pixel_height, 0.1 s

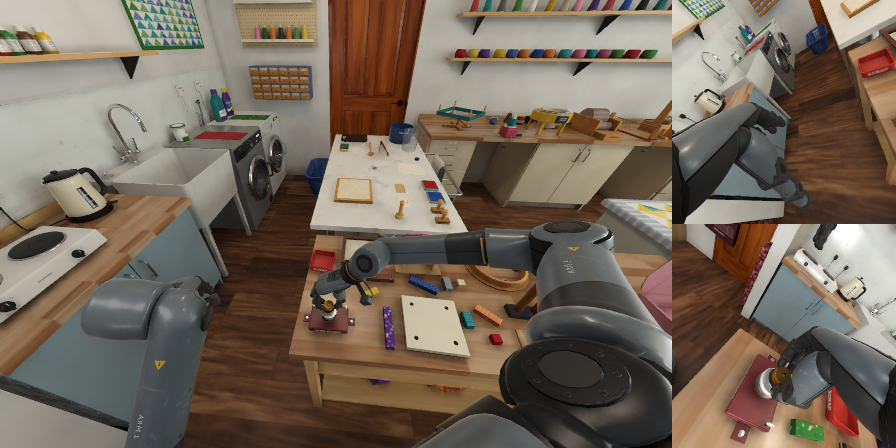R -20 598 364, 1 100 -1, -99 1 14, 26, tips 16 26 124, 26 69 124, 6 69 124, -13 41 66. L -295 466 263, 0 100 0, 38 0 -92, 96, tips 17 13 122, 29 -106 123, 6 -107 125, -18 -107 121. Base. Camera 690, 0 63 78, 100 0 0

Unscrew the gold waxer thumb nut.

R328303093500508501481t502513496i499494499m500494498r500500498 L202312225 B500500500
